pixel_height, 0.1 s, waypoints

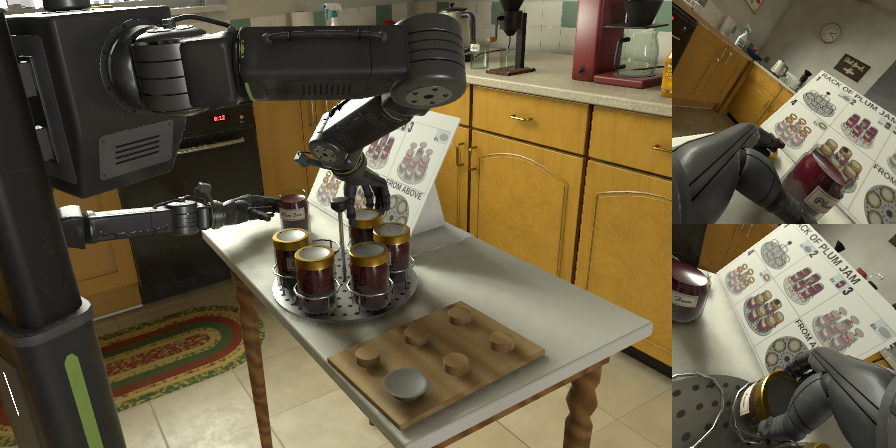R 23 426 1046, 1 100 -2, 55 1 83, 59, tips 13 6 105, 18 76 106, 3 78 105, -10 74 102, -23 74 92. L -175 476 1235, 97 18 -19, -19 0 -98, 81, tips 13 11 103, 17 -86 105, 3 -90 105, -10 -90 102, -24 -88 86. Base. Camera 532, -3 39 92, 100 7 0

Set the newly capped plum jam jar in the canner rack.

R361214107500500500486t500516499i499492501m500495500r500498500l500500500 L283209056t500500500i500497498m500500500l499499499 B500500500
